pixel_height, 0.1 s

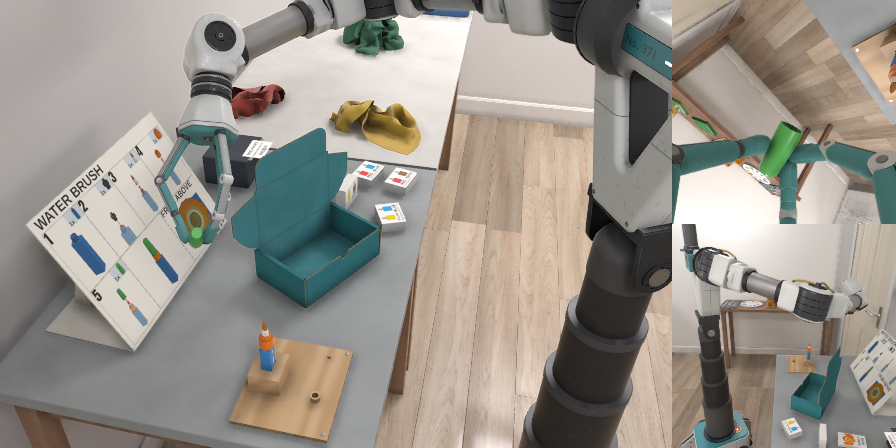R -190 584 750, -3 65 -76, 98 16 10, 13, tips 0 -19 199, 5 8 197, -5 8 196. Base. Camera 893, 0 60 80, 100 0 0

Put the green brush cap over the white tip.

R214242315478514498487t500513496i497491498m502493498
